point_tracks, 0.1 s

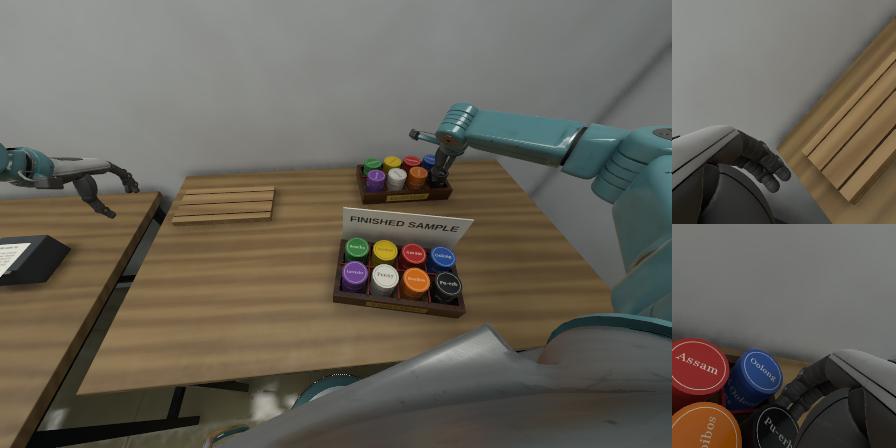R 314 -160 682, 1 61 79, 64 -61 46, 48, tips 14 15 124, 21 78 125, 4 78 125. L -500 -56 520, 0 62 78, -4 78 -62, 65, tips 15 -7 125, 22 -87 125, 4 -86 125. Base. Head -20 51. Camera 516, 0 -62 -78
0: (454.2, 134.0, 0.587)
1: (433.1, 176.1, 0.667)
2: (442.6, 164.9, 0.698)
3: (0.014, 0.015, 0.124)
4: (0.021, 0.078, 0.125)
5: (0.004, 0.078, 0.125)
10: (72.3, 154.3, 0.427)
11: (107.7, 212.6, 0.494)
12: (130.9, 186.5, 0.547)
13: (0.015, -0.007, 0.125)
14: (0.022, -0.087, 0.125)
15: (0.004, -0.086, 0.125)
base: (0.000, 0.000, 0.000)
head: (-0.352, 0.898)

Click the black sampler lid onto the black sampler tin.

0: (454.1, 134.8, 0.588)
1: (432.9, 176.9, 0.668)
2: (442.6, 165.3, 0.700)
4: (0.020, 0.080, 0.125)
5: (0.004, 0.080, 0.125)
10: (72.5, 154.4, 0.427)
11: (107.8, 212.7, 0.494)
12: (131.1, 186.6, 0.547)
